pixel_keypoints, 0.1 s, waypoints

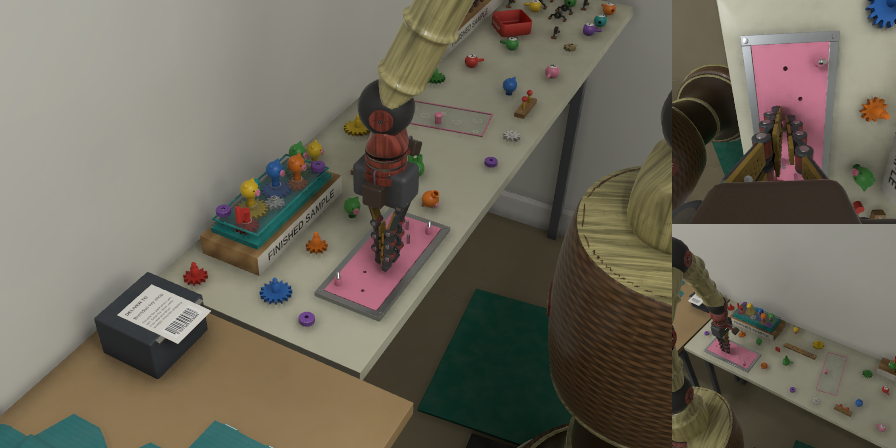R 81 49 1371, 3 78 62, -86 -30 42, 5. Base. Camera 931, -2 -78 -62

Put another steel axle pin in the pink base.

R548459504554549503543544502 B500500500
